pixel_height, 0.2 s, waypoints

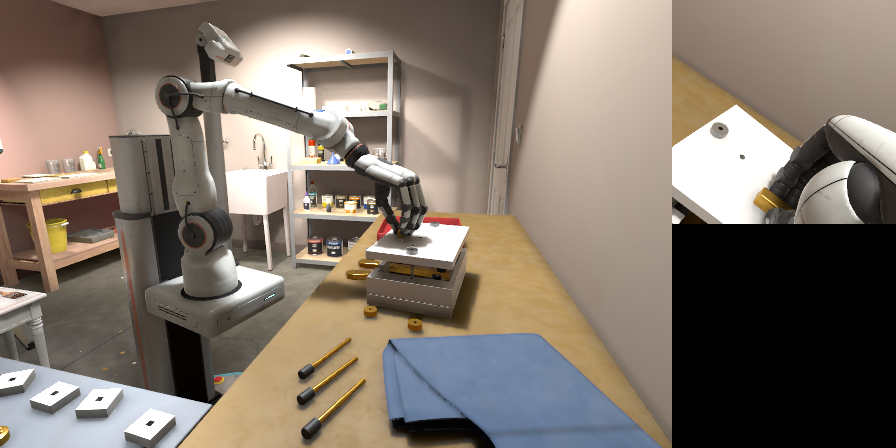R 161 233 900, 15 99 -5, 92 -16 -36, 9, tips 22 53 176, 30 84 179, 6 83 178, -18 77 173, -39 80 155. Base. Camera 385, 0 24 97, 100 2 0

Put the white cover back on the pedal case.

R402229143499500500491t503529489i499481493m500488494r500500500l500501500 B500500500
